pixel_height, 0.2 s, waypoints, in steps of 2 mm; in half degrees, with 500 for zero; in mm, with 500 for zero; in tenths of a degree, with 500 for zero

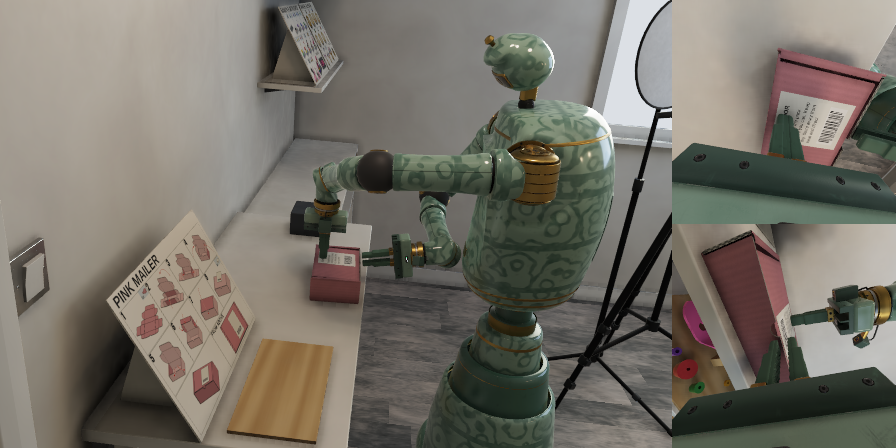R 130 681 1460, -98 17 2, -17 -98 1, 12. L 13 673 1463, -1 100 0, 100 1 -4, 0. Base. Camera 1551, 3 37 93, 100 -7 0

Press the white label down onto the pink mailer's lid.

R365258435500500500500 L322253438500500500501
